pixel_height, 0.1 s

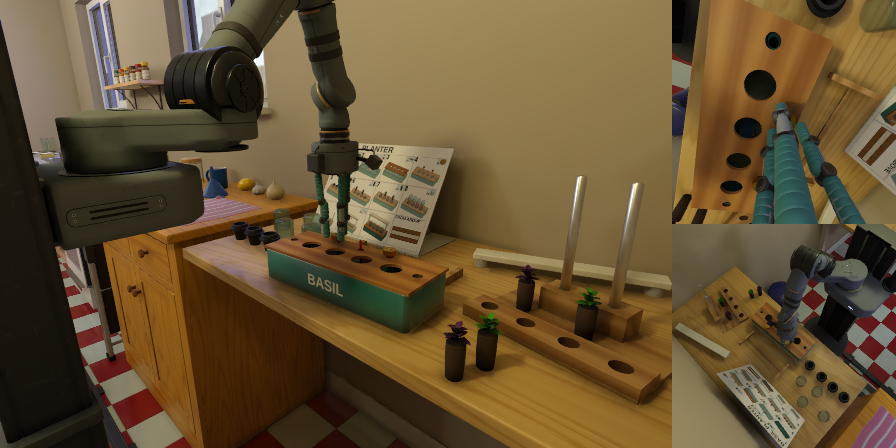R -4 262 837, 0 100 1, -34 -1 94, 33. Base. Camera 370, -1 28 96, 100 2 0

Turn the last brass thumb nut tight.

R336230107500469500486 B500500500
